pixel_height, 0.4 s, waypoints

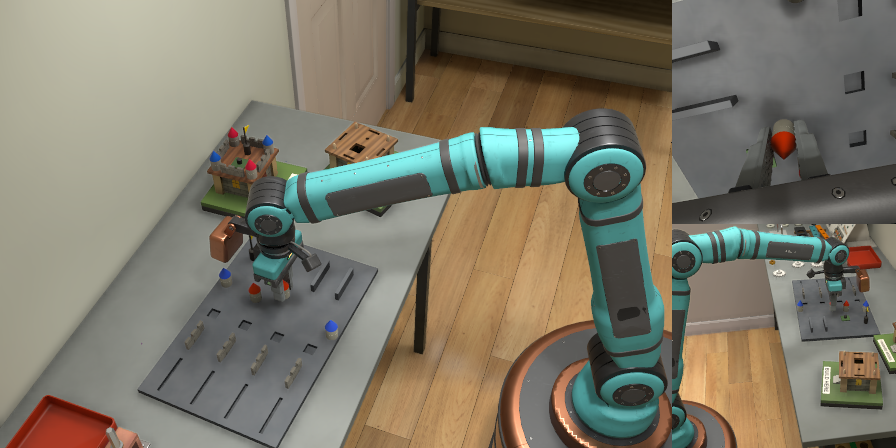R -155 1165 978, 0 100 0, -43 0 -90, 22. Camera 1214, -3 71 70, 100 4 0

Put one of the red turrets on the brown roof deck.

R310213101500500500478
